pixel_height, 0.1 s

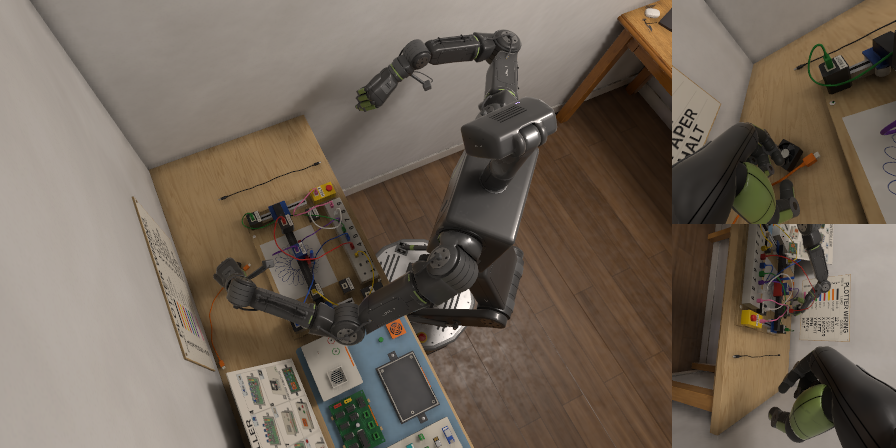R 116 1199 912, -62 74 25, -37 0 -93, 10, tips 15 29 124, 15 64 125, 6 44 74, -10 41 66, -21 39 59. L -253 1391 401, 8 99 7, 67 0 -74, 10, tips 17 -29 106, 18 -64 108, 6 -43 74, -10 -41 66, -21 -39 60. Base. Camera 1424, 3 92 38, 100 -3 0

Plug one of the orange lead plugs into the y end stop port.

R360101225500500500501t500500500i499500501m500500500r500500500l500500500 L239275022500500499499t500501500i500500500m500500500r500500500l500500499 B500500500
